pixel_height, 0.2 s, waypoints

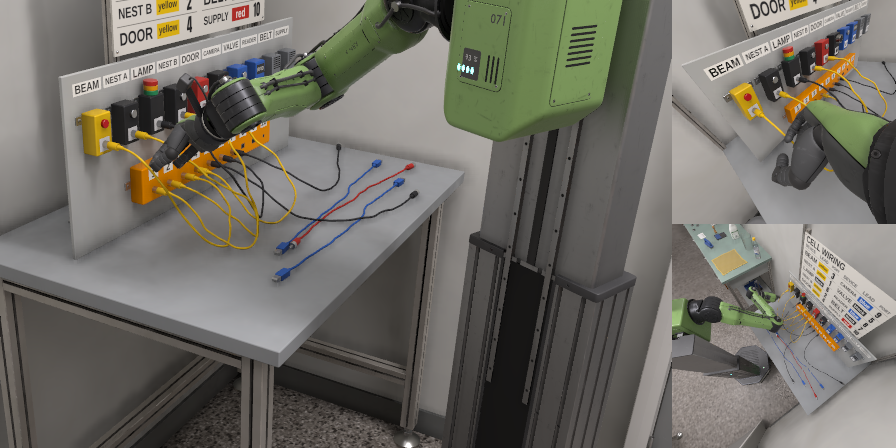R -285 470 1283, -70 70 -12, -8 9 99, 11, tips 17 29 106, 18 65 108, 6 43 74, -10 40 66. Base. Camera 676, 2 40 92, 100 -6 0

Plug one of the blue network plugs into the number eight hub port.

R151166205500500500501t501500500m500500500r500500500 B500500440
